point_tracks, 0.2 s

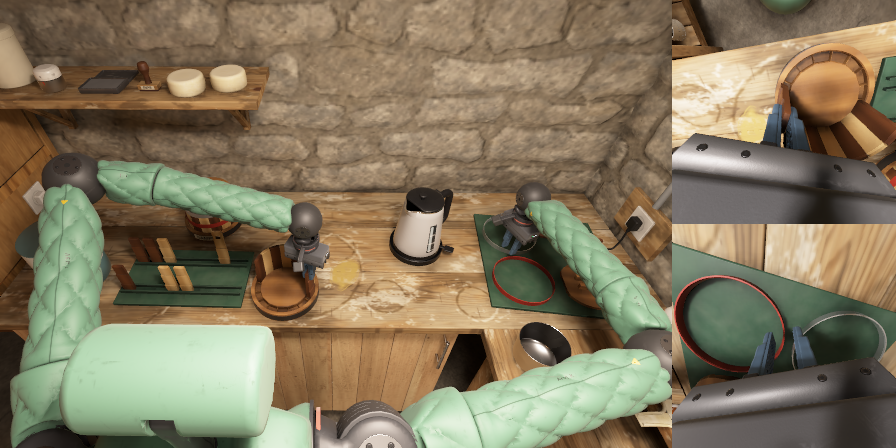R 557 74 1196, 0 71 70, -36 -65 67, 26. L -77 140 1048, 0 72 70, -93 -27 27, 8. Base. Camera 1873, 0 -71 -70
0: (521.3, 219.2, 1.113)
1: (513.3, 251.2, 1.181)
2: (503.7, 241.3, 1.212)
10: (305.4, 244.1, 0.964)
11: (303.2, 271.5, 1.052)
12: (312.3, 274.5, 1.044)
base: (0.000, 0.000, 0.000)

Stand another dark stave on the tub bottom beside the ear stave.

0: (521.5, 219.3, 1.113)
1: (513.4, 251.3, 1.181)
2: (503.8, 241.4, 1.212)
10: (304.8, 244.0, 0.966)
11: (303.8, 271.7, 1.053)
12: (310.4, 273.9, 1.047)
